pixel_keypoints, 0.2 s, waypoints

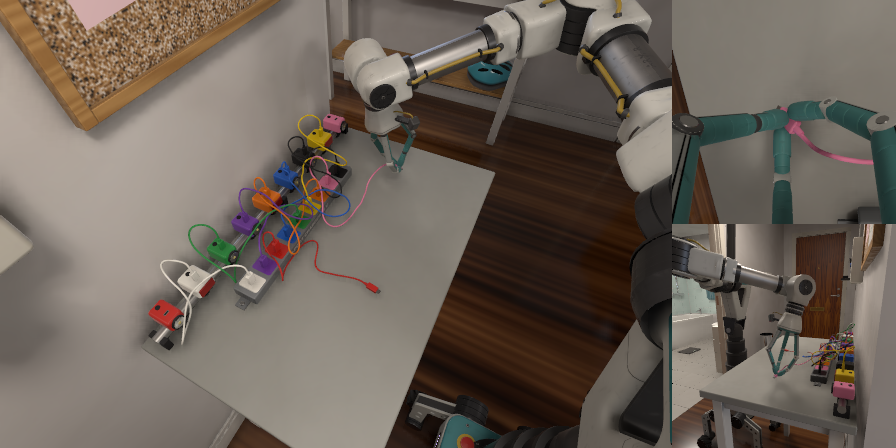R 156 -150 922, 33 51 79, -89 45 9, 4, tips 0 -2 198, 10 4 199, -11 5 199. Base. Camera 681, -4 -62 -79

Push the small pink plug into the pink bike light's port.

R551349502557402506551406502t500502499i488498496m511498496 B500500500
